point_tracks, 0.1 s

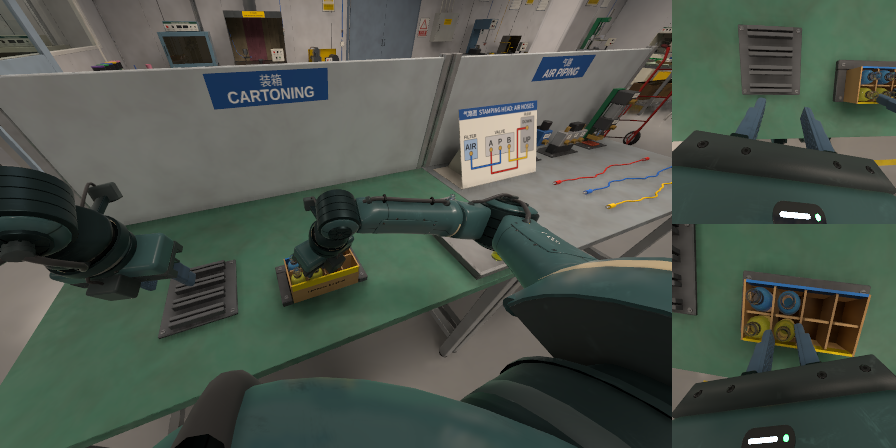R -45 98 508, -22 54 81, 76 -42 49, 29. L -274 93 367, -5 48 87, 99 -10 11, 50. Base. Head -23 41. Camera 496, 0 -75 -66
0: (325.2, 241.4, 0.411)
1: (306.3, 272.1, 0.496)
2: (323.7, 260.9, 0.520)
10: (106.9, 252.7, 0.263)
11: (190.7, 277.0, 0.371)
12: (145.1, 282.2, 0.364)
base: (0.000, 0.000, 0.000)
head: (-0.399, 0.719)

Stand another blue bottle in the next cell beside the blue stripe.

0: (325.2, 241.3, 0.410)
1: (306.3, 272.1, 0.496)
2: (323.7, 260.8, 0.520)
head: (-0.398, 0.719)
